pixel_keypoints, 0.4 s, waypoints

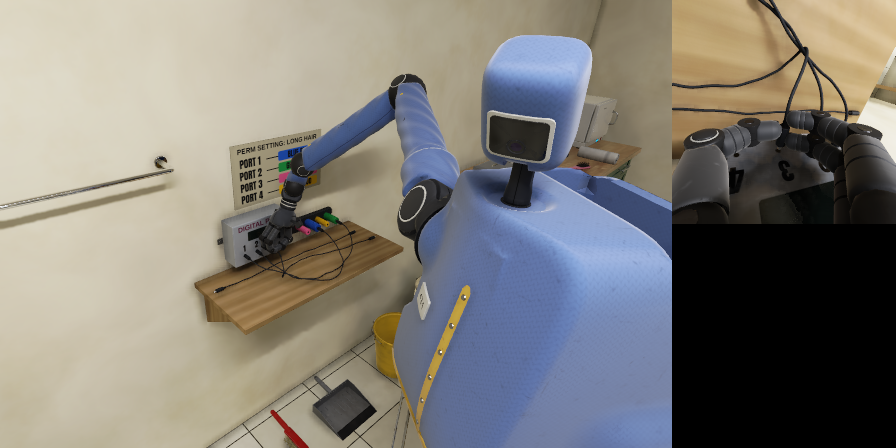R -237 103 1582, -32 92 24, -57 1 -82, 4, tips 0 -14 158, 15 12 159, -15 12 160. Base. Camera 1778, 3 -89 -45

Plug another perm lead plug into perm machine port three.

R444494505436536502434537508t500513492i500490495m500489494 B500500500
